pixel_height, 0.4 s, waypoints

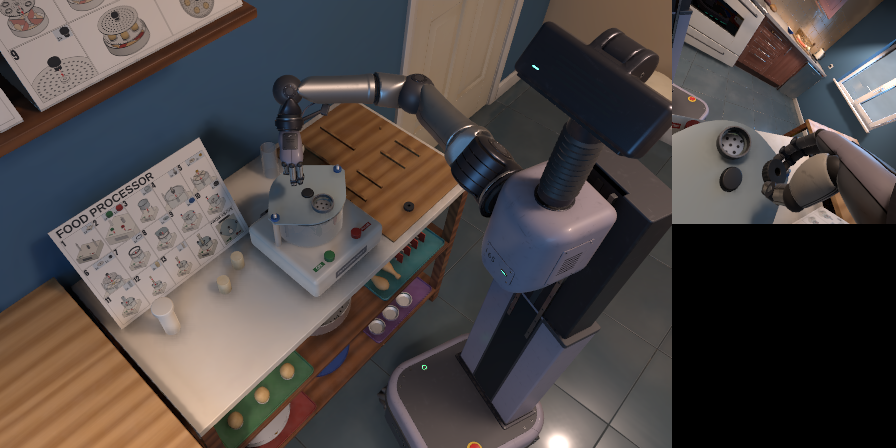R -89 986 894, 0 100 -1, 2 -1 -100, 22, tips 12 21 104, 19 56 105, 5 55 105, -9 36 47. Base. Camera 1257, 0 80 61, 100 0 0

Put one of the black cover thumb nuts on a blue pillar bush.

R275199250500461501486t501519494i499490497m499492497r500500500 B501500500
